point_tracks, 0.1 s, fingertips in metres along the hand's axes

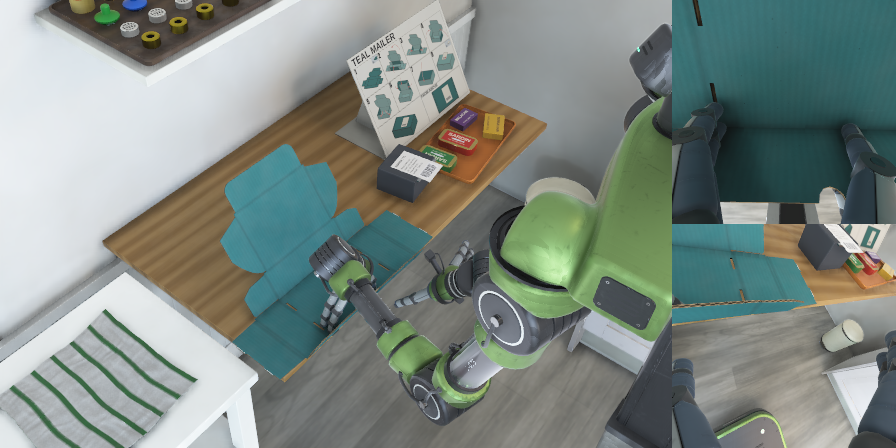R 219 115 1685, -15 -11 98, 79 -62 5, 126, tips 0 -102 128, 12 102 129, -12 100 130. L 34 186 1672, -5 68 73, 71 -49 50, 126, tips 0 75 145, 12 -74 147, -12 -73 147. Base. Camera 2221, 0 -70 -71
0: (447.0, 283.7, 1.567)
1: (406.1, 293.7, 1.681)
2: (456.1, 253.8, 1.689)
3 thumb: (0.000, -0.102, 0.128)
4 index: (0.012, 0.102, 0.129)
5 middle: (-0.012, 0.100, 0.130)
10: (353.5, 271.9, 1.584)
11: (372.1, 288.0, 1.709)
12: (326.6, 323.5, 1.636)
13 thumb: (0.000, 0.075, 0.145)
14 index: (0.012, -0.074, 0.147)
15 middle: (-0.012, -0.073, 0.147)
base: (0.000, 0.000, 0.000)

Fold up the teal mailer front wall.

0: (461.8, 267.8, 1.605)
1: (429.1, 275.2, 1.732)
2: (477.9, 235.2, 1.714)
3 thumb: (0.000, -0.103, 0.126)
4 index: (0.012, 0.103, 0.128)
5 middle: (-0.012, 0.103, 0.128)
10: (361.1, 277.0, 1.576)
11: (379.0, 292.7, 1.701)
12: (334.0, 328.8, 1.627)
15 middle: (-0.012, -0.074, 0.147)
